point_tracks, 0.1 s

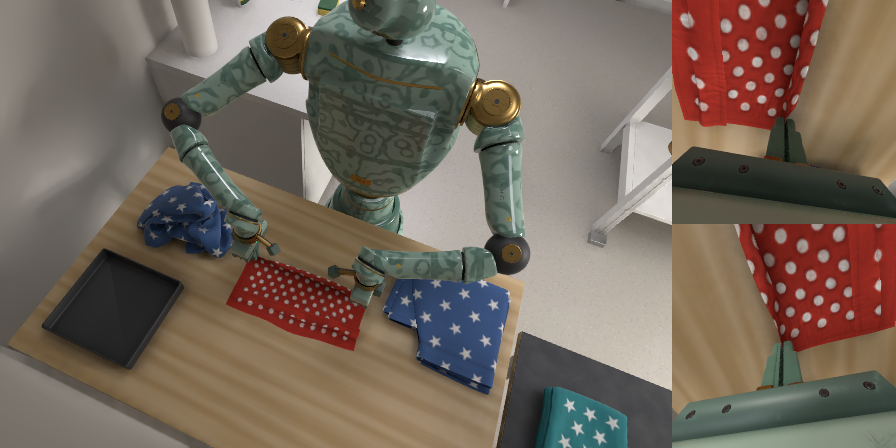R -228 85 1172, -5 50 86, -38 79 -48, 2. L 71 194 1126, -5 49 87, 38 -79 47, 2. Base. Camera 1090, 5 -50 -86
0: (247.7, 232.9, 1.068)
1: (255.1, 250.4, 1.177)
2: (251.3, 256.9, 1.166)
10: (366.4, 278.5, 1.022)
11: (363.0, 291.9, 1.132)
12: (360.0, 299.2, 1.121)
base: (0.000, 0.000, 0.000)

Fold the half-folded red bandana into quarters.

0: (244.7, 228.3, 1.037)
1: (252.8, 246.3, 1.147)
2: (248.5, 253.8, 1.135)
10: (367.3, 275.7, 0.991)
11: (363.9, 289.3, 1.101)
12: (360.5, 297.7, 1.089)
